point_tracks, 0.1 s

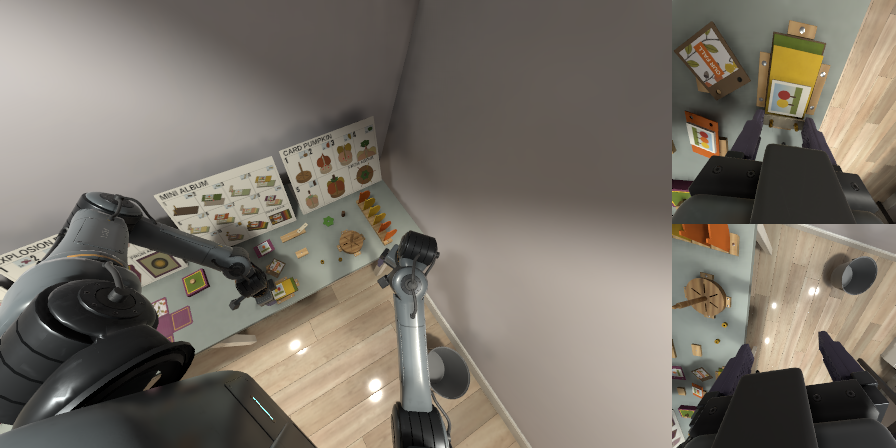R 183 148 705, 0 44 90, 79 55 -27, 94. L -252 266 867, 0 45 89, 46 80 -40, 55. Base. Camera 924, 0 -44 -90
0: (405.5, 259.4, 0.598)
1: (379.1, 260.1, 0.721)
2: (411.0, 282.8, 0.690)
10: (258.7, 287.2, 0.760)
11: (271.7, 302.8, 0.852)
12: (264.9, 284.4, 0.883)
base: (0.000, 0.000, 0.000)

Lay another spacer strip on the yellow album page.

0: (405.4, 259.4, 0.598)
1: (379.1, 260.1, 0.721)
2: (411.0, 282.8, 0.690)
10: (259.1, 287.4, 0.764)
11: (271.5, 301.6, 0.858)
12: (265.7, 285.9, 0.884)
